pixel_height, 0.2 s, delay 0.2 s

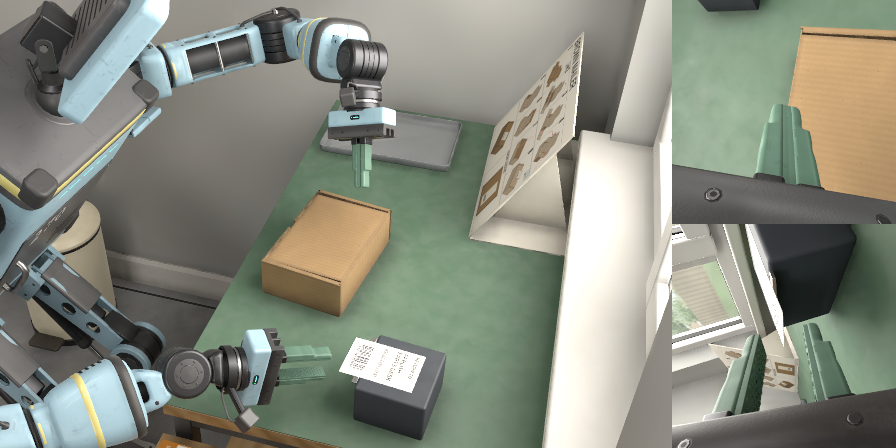R -9 962 879, 92 24 31, -22 97 -9, 30. L 60 854 1204, 1 77 -63, -85 34 40, 0. Base. Camera 1046, 1 62 78, 100 -2 0

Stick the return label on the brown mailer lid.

R326361082500500500500 L360180192500500500501 B500500500
